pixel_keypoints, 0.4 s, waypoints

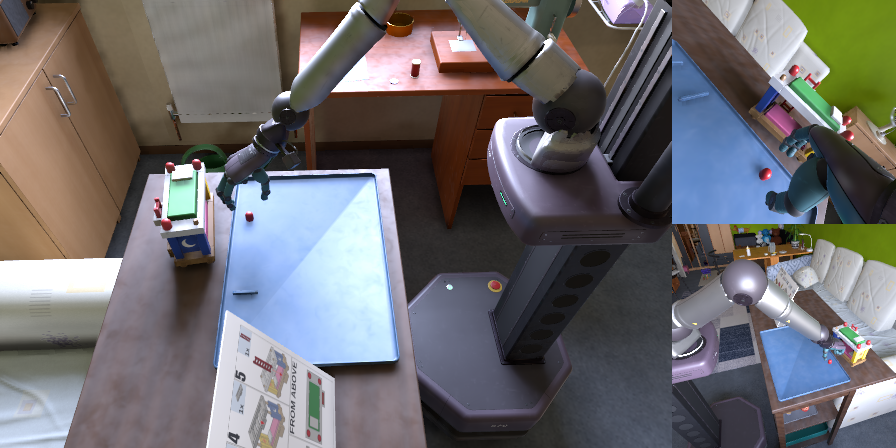R -199 -56 1086, -3 64 76, -95 23 -23, 59, tips 15 10 124, 24 84 126, 7 84 125, -10 40 66, -21 39 59. Base. Camera 872, -1 -63 -77

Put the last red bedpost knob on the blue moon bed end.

R406409508429461507395472507t500500500i500500500m500500500r500500500l500500500 B500500500
